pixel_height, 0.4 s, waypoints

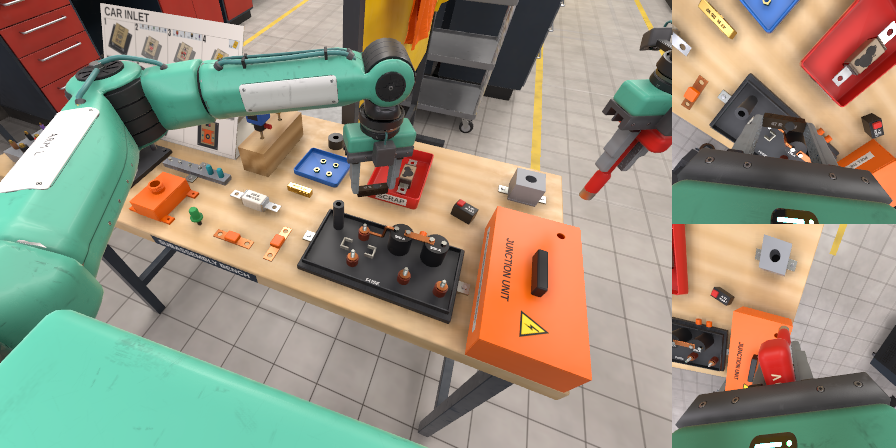R 431 327 395, 0 100 0, 100 0 5, 21. L 69 425 450, 0 100 -1, 98 0 18, 59. Base. Camera 543, 0 77 64, 100 0 0

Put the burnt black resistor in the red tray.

R615161216500500500479 L386155100502415500490 B500500500
